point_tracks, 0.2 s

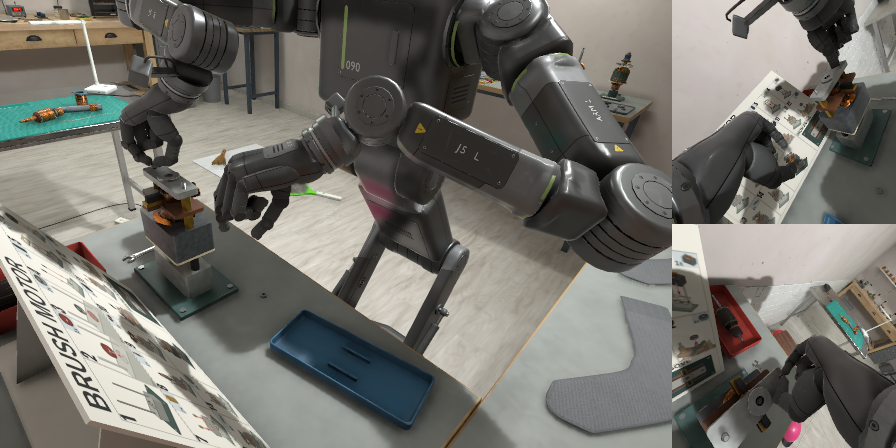R -289 -91 649, -6 86 51, -94 -22 26, 0, tips 18 35 106, 19 56 108, 7 45 63, -10 43 56, -22 41 51. L -123 3 530, -36 83 43, 91 22 35, 15, tips 15 -26 124, 15 -68 125, 7 -44 74, -10 -40 66, -21 -39 60. Base. Camera 1303, 6 -85 -52
0: (140.0, 89.2, 0.587)
1: (159.3, 167.3, 0.646)
2: (148.9, 165.0, 0.652)
3: (0.018, 0.035, 0.106)
4: (0.019, 0.056, 0.108)
5: (0.007, 0.045, 0.063)
6: (-0.010, 0.043, 0.056)
7: (-0.022, 0.041, 0.051)
10: (267.5, 140.8, 0.479)
11: (253.9, 227.8, 0.536)
12: (227.5, 222.0, 0.524)
13: (0.015, -0.026, 0.124)
14: (0.015, -0.068, 0.125)
15: (0.007, -0.044, 0.074)
16: (-0.010, -0.040, 0.066)
17: (-0.021, -0.039, 0.060)
base: (0.000, 0.000, 0.000)

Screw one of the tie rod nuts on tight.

0: (141.6, 89.4, 0.587)
1: (158.5, 168.3, 0.643)
2: (153.0, 164.2, 0.655)
3: (0.018, 0.041, 0.103)
4: (0.019, 0.050, 0.105)
5: (0.007, 0.045, 0.064)
6: (-0.011, 0.043, 0.057)
10: (267.8, 141.3, 0.479)
11: (254.1, 228.2, 0.536)
12: (227.7, 222.4, 0.524)
14: (0.015, -0.067, 0.125)
17: (-0.021, -0.039, 0.059)
